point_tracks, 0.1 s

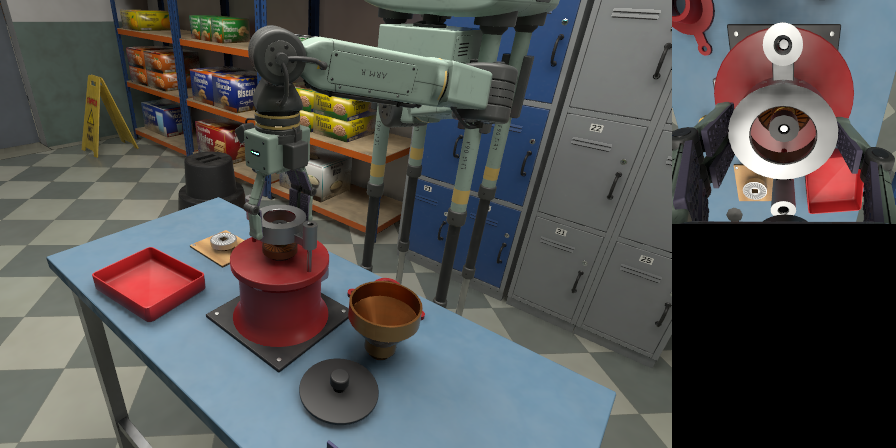R -90 -7 674, -5 88 47, -65 33 -69, 82. Camera 512, 5 -88 -47
0: (277.1, 146.0, 0.617)
1: (301.0, 208.9, 0.709)
2: (253.4, 229.9, 0.639)

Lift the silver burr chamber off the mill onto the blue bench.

0: (277.5, 129.8, 0.606)
1: (299.8, 196.7, 0.694)
2: (255.8, 214.8, 0.631)
